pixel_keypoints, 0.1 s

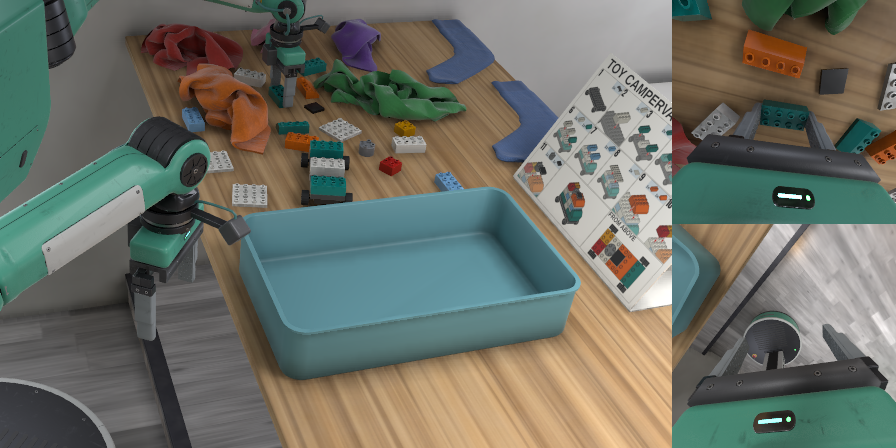R -208 93 1226, -10 81 57, -28 53 -80, 110. L -117 -281 2138, -10 82 57, 42 55 -72, 63. Base. Camera 1025, 10 -81 -57

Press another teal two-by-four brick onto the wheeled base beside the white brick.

R332493500352566500309659500 L449228500451317502439294498 B500500500
